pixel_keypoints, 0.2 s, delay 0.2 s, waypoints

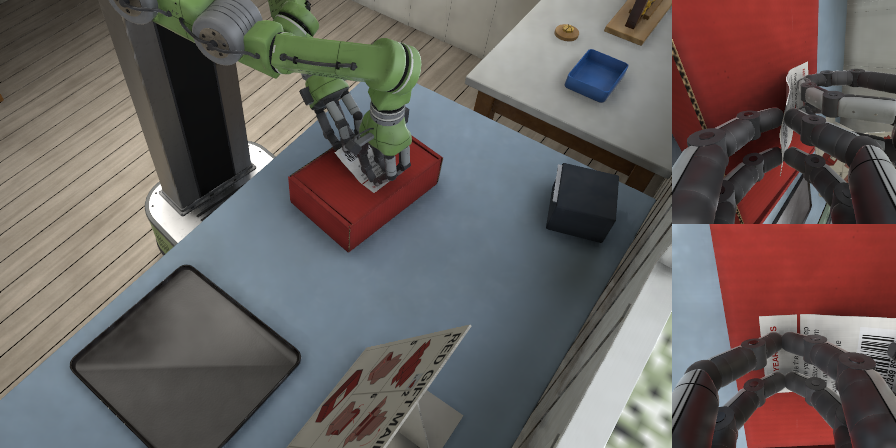R 87 -98 1177, -1 60 80, -68 -59 44, 0, tips 19 -8 146, 18 5 146, -18 7 145, -18 -6 145. L 31 -157 1199, 44 90 5, 32 -10 -94, 0, tips 18 7 146, 18 -8 146, -18 -7 146, -18 8 146. Base. Camera 976, 1 -60 -80

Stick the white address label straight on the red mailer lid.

R546359505547430505539422505t500521488i500470480m500468480r500530481 L487296498517375492512382504t500507500i500492500m500489500r500508500 B500500500
